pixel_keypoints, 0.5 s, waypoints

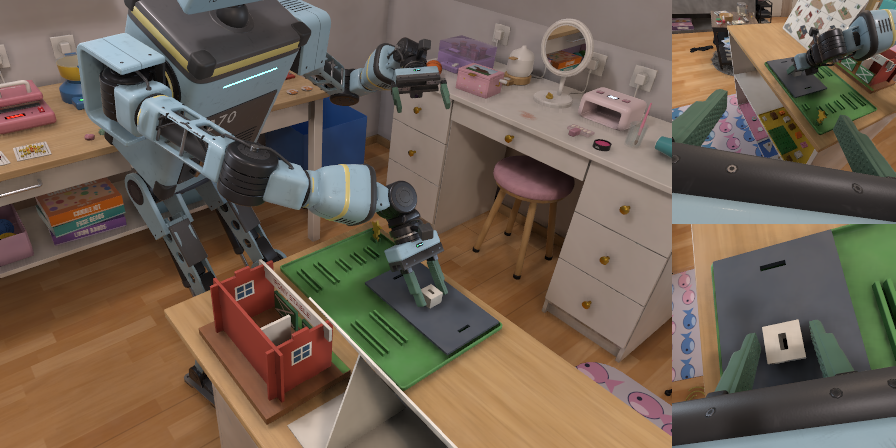R 195 145 1122, 36 93 2, -80 32 -50, 52. L 218 -297 1366, 8 80 -59, -100 8 -3, 110. Base. Camera 1551, 4 -82 -57

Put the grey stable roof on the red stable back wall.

R573524501599600492588609510 L578276500 B500500500
